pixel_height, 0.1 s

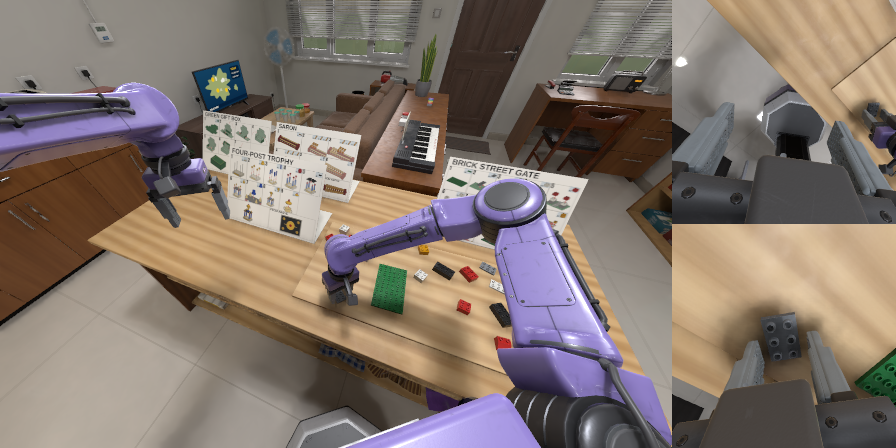R 12 642 340, -1 100 0, 88 1 47, 45. L -300 336 367, 0 100 0, 97 0 25, 94. Base. Camera 671, 0 70 71, 100 0 0

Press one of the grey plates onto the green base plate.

R339293029500500500460
